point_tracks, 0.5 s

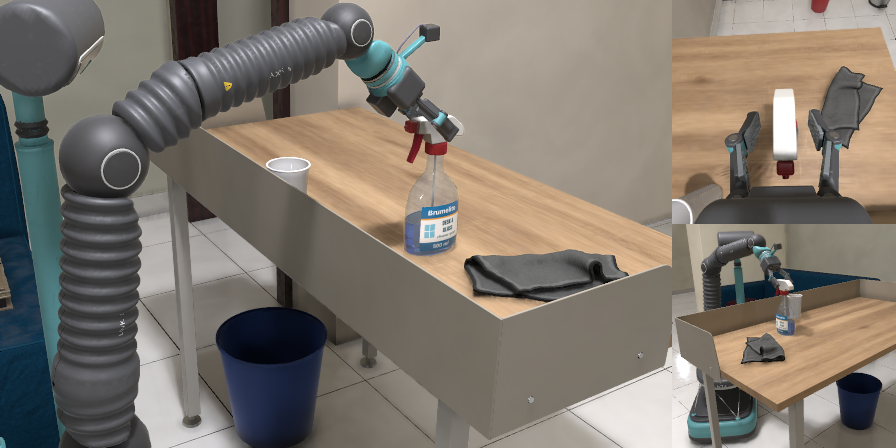R 157 -156 1280, 61 50 61, 51 34 -79, 62. Camera 1322, 1 -92 -39
0: (390.7, 79.1, 1.206)
1: (418.6, 118.7, 1.312)
2: (450.1, 131.4, 1.247)

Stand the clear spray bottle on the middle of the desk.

0: (390.7, 79.0, 1.206)
1: (427.9, 122.5, 1.292)
2: (440.0, 127.4, 1.267)
